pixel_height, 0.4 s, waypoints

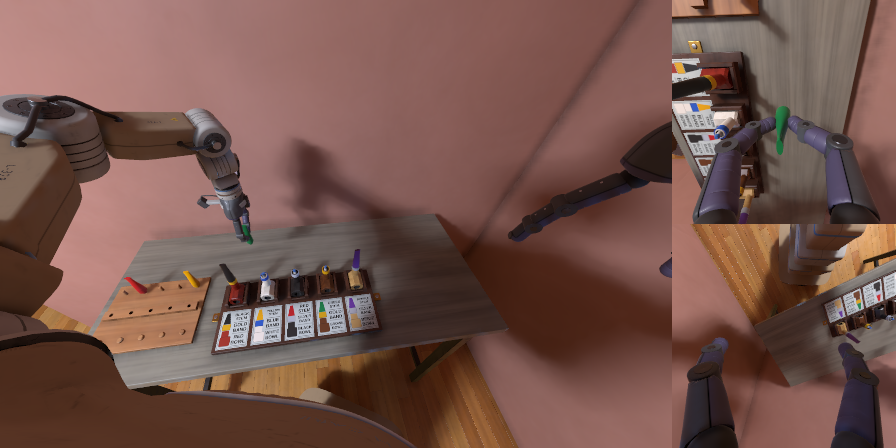R 295 202 161, 0 100 0, -94 0 34, 126, tips 0 -74 146, 0 74 147. L -267 494 452, 0 100 0, -14 0 99, 10, tips 0 12 146, 0 -15 146. Base. Head 20 45. Camera 649, 0 71 70, 100 0 0

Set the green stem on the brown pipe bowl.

R594247448500500500500i500500500 L293241163500501499490t500491496i500515494 B500500500
